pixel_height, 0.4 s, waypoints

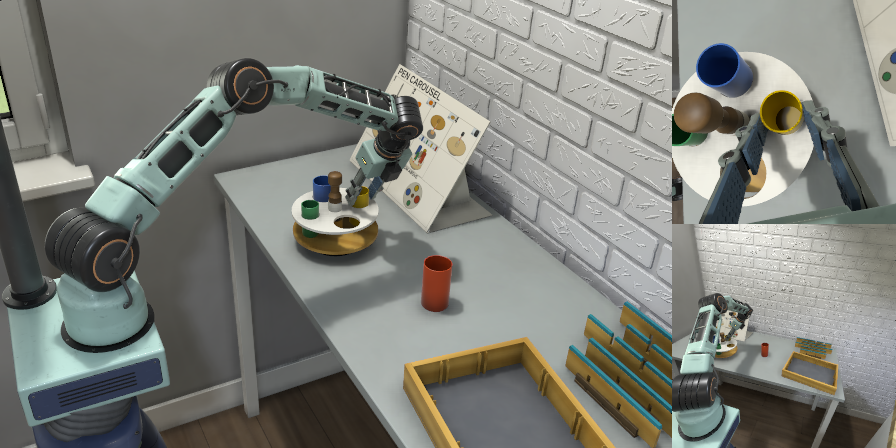R 59 835 1463, -26 85 45, 86 0 50, 44. Base. Camera 958, 0 53 85, 100 0 0

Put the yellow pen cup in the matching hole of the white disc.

R362192123500500500512 B500500500
